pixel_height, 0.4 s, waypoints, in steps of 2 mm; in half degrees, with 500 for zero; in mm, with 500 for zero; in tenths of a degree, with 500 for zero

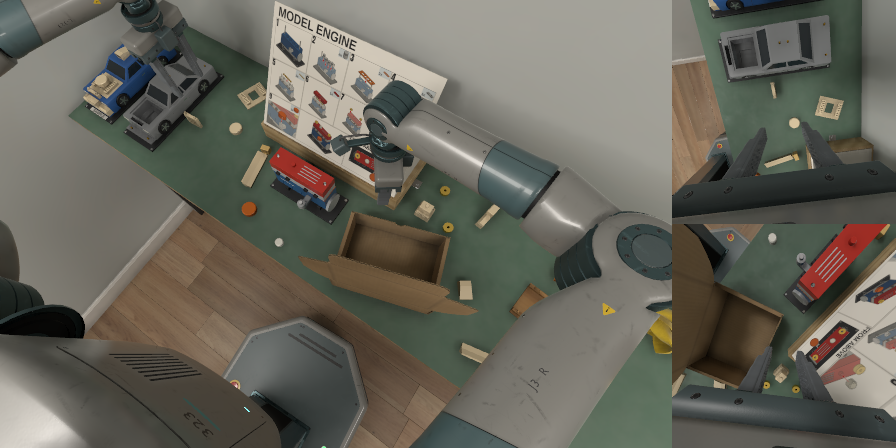R 55 688 334, 0 100 0, 1 0 100, 44. L -415 657 630, 0 100 0, 57 0 82, 64. Base. Camera 1698, -6 94 35, 100 7 0

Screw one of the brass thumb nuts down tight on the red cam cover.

R438183494500443499500 L186080521500500500500 B500500500
